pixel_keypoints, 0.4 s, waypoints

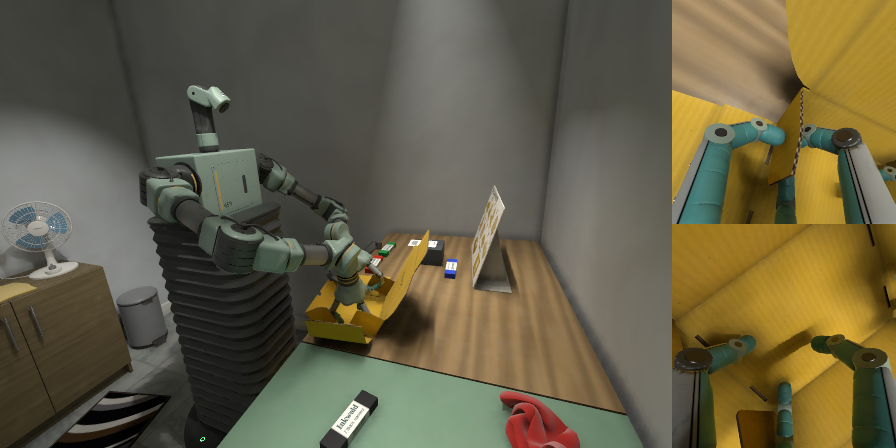R 59 283 944, 16 85 51, 97 -23 7, 71, tips 0 -44 146, 37 21 145, -37 23 145. L 152 220 1077, 63 78 -5, 37 -36 -86, 2, tips 0 9 132, 13 -1 130, -5 0 132. Base. Camera 561, -7 -96 -28

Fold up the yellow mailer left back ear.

R513601503502651504534639504t500503500i500500500m485498501 L522559503545598500540600508t500484487i477507484m520508481 B500500500
